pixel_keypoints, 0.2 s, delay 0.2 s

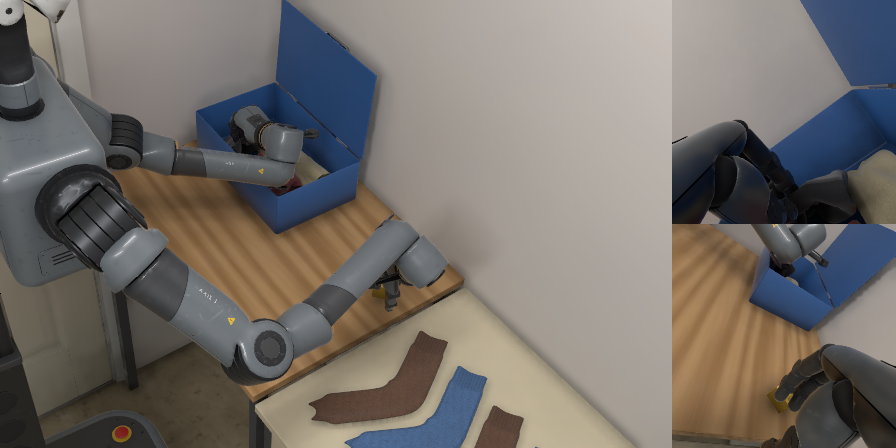R 97 135 1761, -7 71 70, -21 -69 69, 39, tips 17 19 124, 26 75 125, 6 75 124, -15 75 121. L -204 -206 2101, -31 32 90, 49 86 -14, 0, tips 12 -35 124, 24 -50 125, 6 -53 125, -13 -49 122. Base. Camera 2242, 7 -71 -70

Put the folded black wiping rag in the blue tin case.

R555538500t500500500i500500500m500500500r500500500 L424336499414373500412366499t508469487i499516492m500510495r500502499 B500500500
